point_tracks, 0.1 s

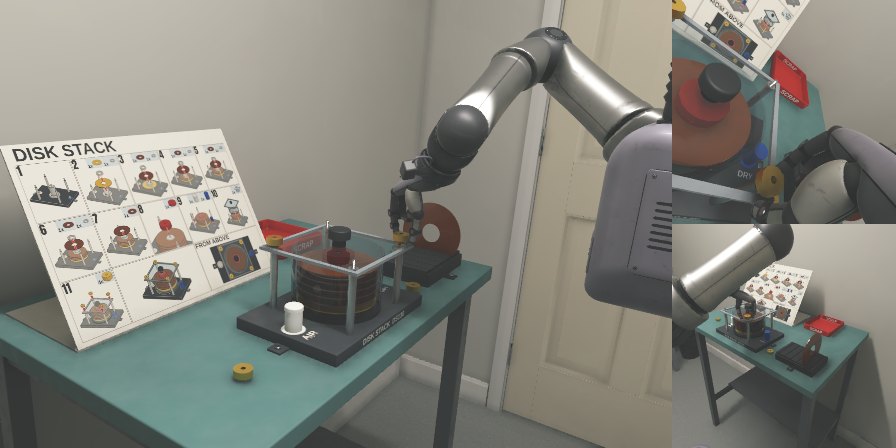R 110 15 878, -5 96 27, -45 -26 85, 19, tips 13 18 105, 13 62 105, 5 37 63, -8 34 56. Base. Camera 388, 5 -96 -27
0: (410.2, 158.5, 0.846)
1: (410.3, 236.0, 0.861)
2: (396.8, 229.3, 0.895)
3: (0.013, 0.018, 0.105)
4: (0.013, 0.062, 0.105)
5: (0.005, 0.037, 0.063)
6: (-0.008, 0.034, 0.056)
base: (0.000, 0.000, 0.000)

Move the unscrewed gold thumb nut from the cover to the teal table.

0: (407.9, 158.3, 0.847)
1: (407.9, 235.7, 0.862)
2: (394.5, 229.0, 0.895)
4: (0.013, 0.061, 0.105)
